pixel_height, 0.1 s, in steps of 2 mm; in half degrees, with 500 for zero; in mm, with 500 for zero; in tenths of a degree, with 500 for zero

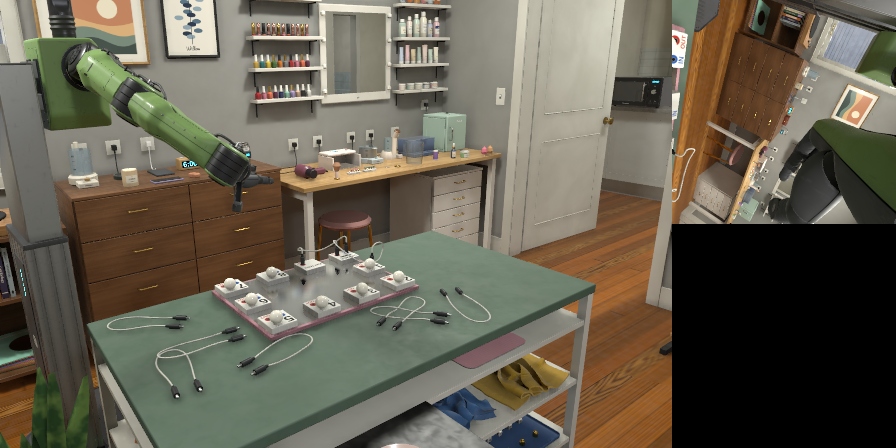R -179 270 1247, 63 27 73, -77 10 63, 11, tips 15 28 124, 16 66 125, 7 44 74, -10 40 66. Base. Camera 1415, -1 29 96, 100 2 0

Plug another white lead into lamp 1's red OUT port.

R263180572500500500501i500500500m500500500r500500500 B500500443
